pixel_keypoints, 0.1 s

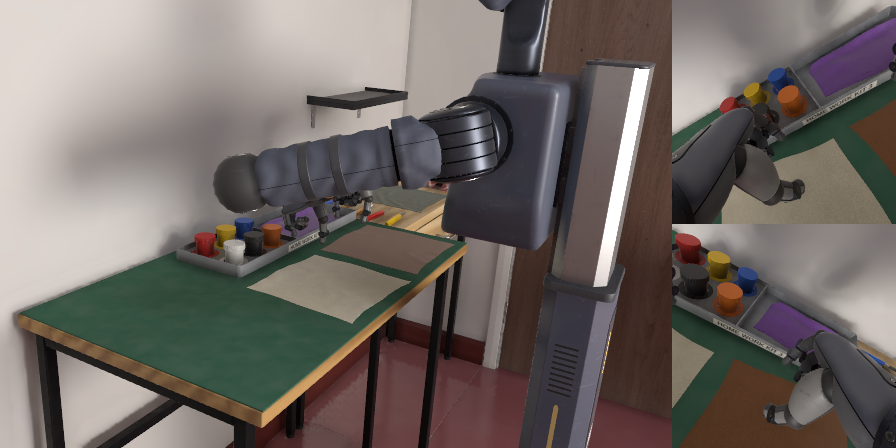R 35 -21 1579, -16 98 14, -85 -20 48, 38, tips 15 10 124, 15 83 126, 7 43 74, -10 41 66, -22 39 60. L -63 25 1422, 5 88 47, 86 20 -47, 38, tips 15 -10 124, 15 -84 125, 7 -43 74, -10 -40 66, -21 -39 60. Base. Camera 541, 5 -95 -31

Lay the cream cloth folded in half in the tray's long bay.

R519425475521501476503495474t500500500m500500500r500500500l500500500 L463456473477535474457527472t500500500i500500500m500500500r500500500l500500500 B500500500
